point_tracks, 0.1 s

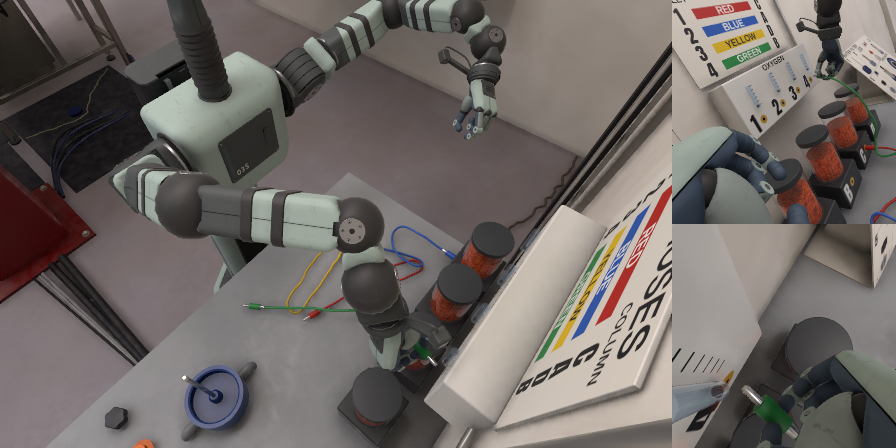R 132 193 587, 75 20 63, -48 82 31, 4, tips 15 25 91, 16 46 92, 6 38 53, -8 37 47. L 267 -187 808, -34 79 50, -19 -58 79, 14, tips 14 -21 90, 14 -58 92, 6 -36 63, -8 -34 55. Base. Camera 861, -3 -55 -83
0: (366.2, 348.5, 0.511)
1: (424.4, 342.1, 0.584)
2: (415.7, 353.3, 0.591)
3: (0.015, 0.025, 0.091)
4: (0.016, 0.046, 0.092)
5: (0.006, 0.038, 0.053)
6: (-0.008, 0.037, 0.047)
10: (491.5, 79.8, 0.747)
11: (456.9, 132.1, 0.821)
12: (464.0, 138.5, 0.794)
13: (0.014, -0.021, 0.090)
14: (0.014, -0.058, 0.092)
15: (0.006, -0.036, 0.063)
16: (-0.008, -0.034, 0.055)
base: (0.000, 0.000, 0.000)

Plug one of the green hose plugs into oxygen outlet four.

0: (366.0, 348.5, 0.511)
1: (423.5, 343.0, 0.584)
2: (416.4, 352.3, 0.590)
3: (0.015, 0.033, 0.087)
4: (0.018, 0.037, 0.086)
10: (491.5, 79.8, 0.747)
11: (456.8, 132.0, 0.821)
12: (464.0, 138.4, 0.794)
14: (0.014, -0.059, 0.091)
15: (0.006, -0.037, 0.062)
